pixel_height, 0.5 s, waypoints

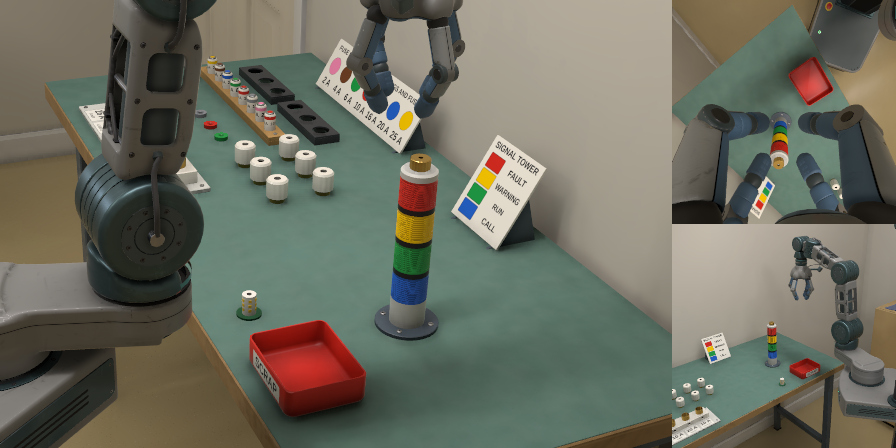R 97 451 1178, 0 100 0, -57 0 82, 50, tips 0 -34 157, 34 0 158, 0 34 158, -34 0 158. Base. Camera 852, 2 47 88, 100 -5 0

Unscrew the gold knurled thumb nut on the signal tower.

R410096386500571500501t500500500i500500500m500500500r500500500 B500500500
